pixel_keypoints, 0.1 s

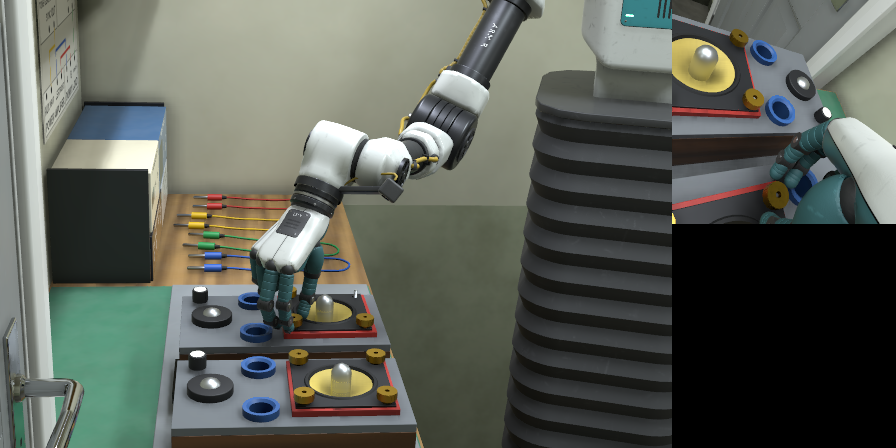R -56 119 1345, -5 94 34, -56 26 -79, 28, tips 15 25 124, 24 68 125, 6 69 125, -10 39 62, -22 40 57. Base. Camera 697, 4 -94 -34

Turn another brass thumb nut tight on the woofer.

R459506500461626500453646498t500500500i499501500m500499501r500500501l501499502 B500500500
